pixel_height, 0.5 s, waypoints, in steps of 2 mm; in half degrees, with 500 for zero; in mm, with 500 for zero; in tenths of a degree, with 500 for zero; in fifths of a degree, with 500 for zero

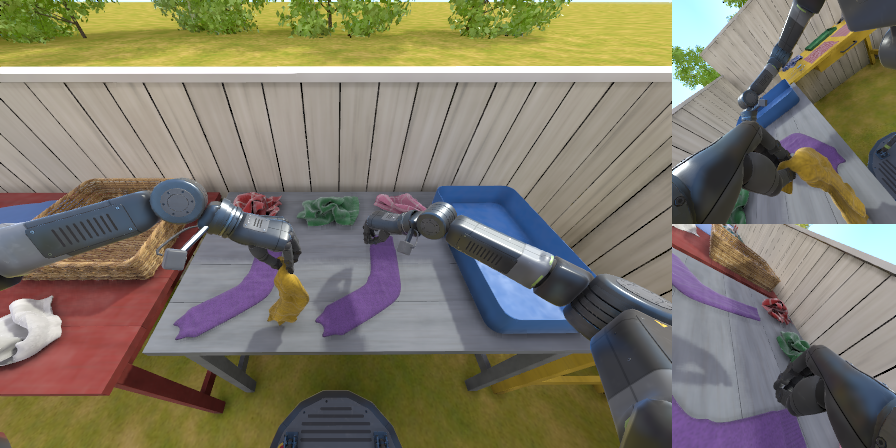R 104 521 445, -19 97 15, -76 -24 60, 0, tips 14 43 123, 22 51 126, 4 50 126, -13 51 122, -27 53 110. L -102 395 267, 21 98 1, -98 21 -3, 0, tips 16 -35 124, 21 -52 126, 2 -48 126, -12 -47 122, -27 -49 109. Base. Head 0 43. Camera 1388, 0 71 70, 100 0 0

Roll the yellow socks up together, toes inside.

R369239433500500500501t501503500i499497499m500499500r500500500l500500500 L301269466500500500500t504466483i498523490m504511494r500499500l500499500 B501500500 E499500
